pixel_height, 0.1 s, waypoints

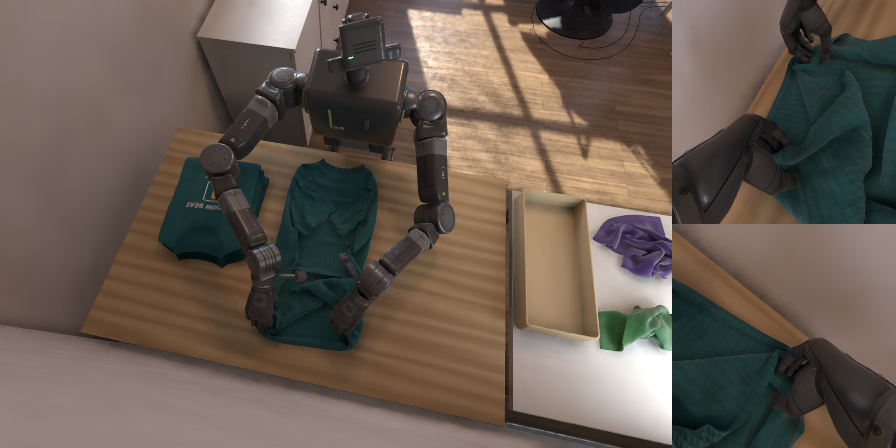R -205 1045 171, 0 100 0, -21 0 -98, 32, tips 15 23 124, 21 69 125, 4 71 125, -12 70 121, -27 70 109. L 11 1049 169, 3 100 4, 73 -5 69, 41, tips 15 -18 124, 21 -75 126, 4 -74 125, -13 -75 122, -28 -76 109. Base. Camera 1070, -1 92 40, 100 1 0

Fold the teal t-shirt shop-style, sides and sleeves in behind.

R270311025500500500488t500506500i500492500m500494500r500492500l500492500 L343312021500500500485t500494500i500511500m500508500r500508500l500508500 B500500500
